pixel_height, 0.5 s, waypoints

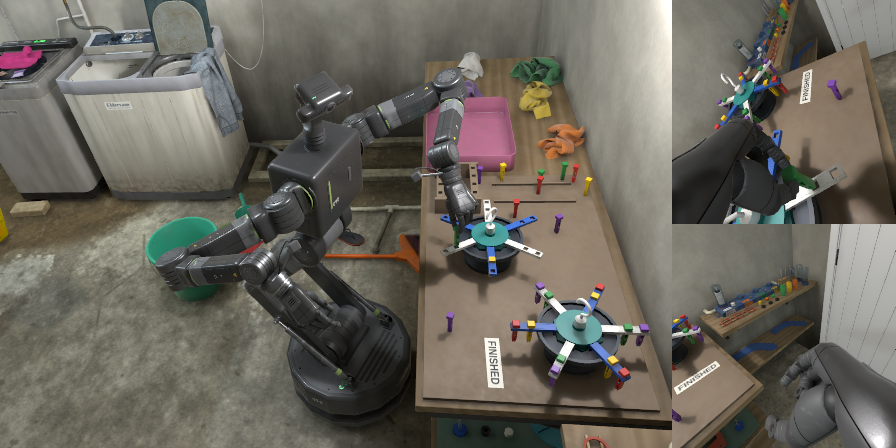R -134 1082 882, 62 76 20, 31 -1 -95, 23, tips 14 20 124, 15 74 125, 7 43 74, -10 41 66, -21 40 60. L 232 1153 1244, 1 100 -1, -39 1 92, 6, tips 15 -33 124, 15 -62 125, 7 -45 63, -11 -43 56, -22 -42 51. Base. Camera 1352, -8 66 75, 99 12 0

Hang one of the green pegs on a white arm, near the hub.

R332315270500500500501t500500500i500500500m500500500r500500500l500500500 L456234166500500500494t501489497i502511497m500500500r500501500l501500501 B500500500
